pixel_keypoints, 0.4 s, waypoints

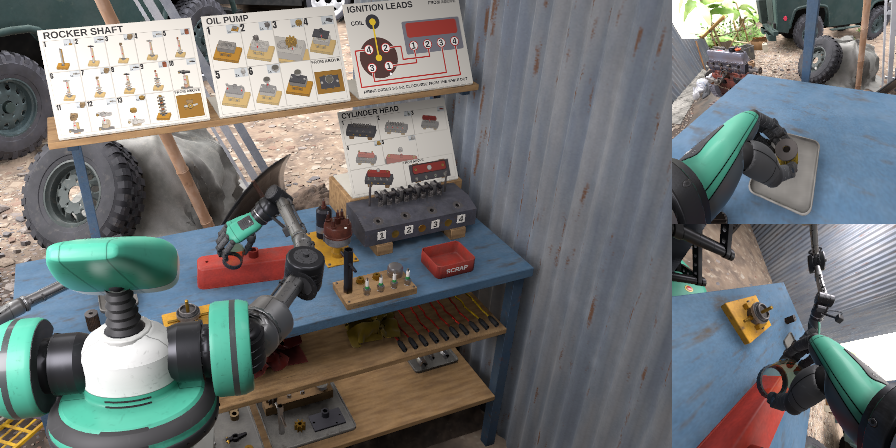R -295 88 1879, -31 66 68, -80 21 -57, 49, tips 16 13 125, 21 77 126, 4 77 125, -13 71 122, -28 73 109. L -662 173 1914, 28 49 83, 85 27 -45, 30, tips 15 -23 124, 21 -68 125, 4 -69 125, -12 -64 122, -28 -66 109. Base. Camera 1186, 0 -86 -51

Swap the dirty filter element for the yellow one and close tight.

R407503500407540498390546502t500514499i499494499m501493498r500500500l500500500 L254529475283560477275554474t501489498i499507499m500504499r500500500l500502500 B500500500
